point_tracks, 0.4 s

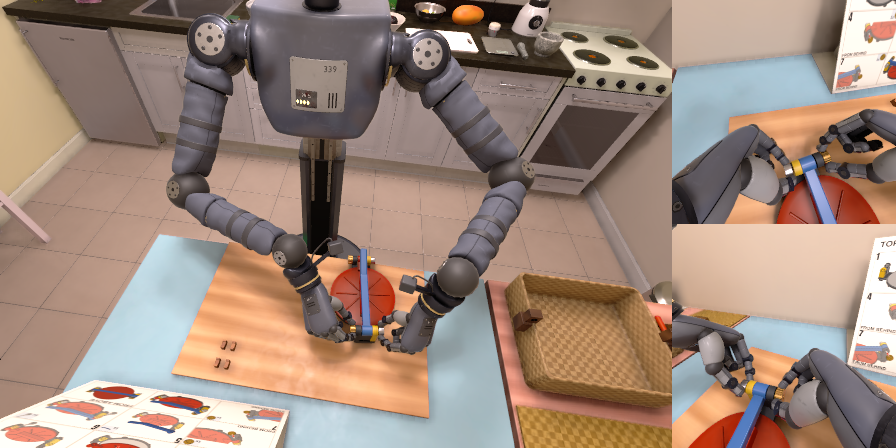R 33 232 712, 61 52 60, -1 76 -65, 6, tips 15 32 124, 16 61 125, 7 43 69, -10 40 62, -21 40 56. L 104 239 716, -53 22 82, 3 -96 28, 5, tips 15 -32 124, 16 -61 125, 6 -44 69, -10 -40 61, -21 -40 55. Camera 770, 5 -63 -77
0: (314.9, 308.0, 0.641)
1: (349.8, 322.3, 0.721)
2: (350.0, 333.5, 0.704)
3: (0.015, 0.032, 0.124)
4: (0.016, 0.061, 0.125)
5: (0.007, 0.043, 0.069)
6: (-0.010, 0.040, 0.062)
7: (-0.021, 0.040, 0.056)
10: (422.8, 333.6, 0.618)
11: (381.8, 324.4, 0.719)
12: (382.0, 336.5, 0.712)
13: (0.015, -0.032, 0.124)
14: (0.016, -0.061, 0.125)
15: (0.006, -0.044, 0.069)
16: (-0.010, -0.040, 0.061)
17: (-0.021, -0.040, 0.055)

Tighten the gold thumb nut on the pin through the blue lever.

0: (313.1, 340.9, 0.620)
1: (349.2, 325.2, 0.715)
2: (348.8, 334.4, 0.713)
3: (0.016, 0.040, 0.121)
4: (0.017, 0.055, 0.123)
5: (0.007, 0.044, 0.065)
6: (-0.010, 0.041, 0.057)
7: (-0.021, 0.041, 0.053)
10: (418.2, 300.4, 0.655)
11: (381.1, 325.4, 0.724)
12: (382.1, 333.3, 0.709)
13: (0.016, -0.049, 0.119)
14: (0.019, -0.045, 0.119)
15: (0.006, -0.044, 0.065)
16: (-0.010, -0.041, 0.058)
17: (-0.021, -0.040, 0.053)
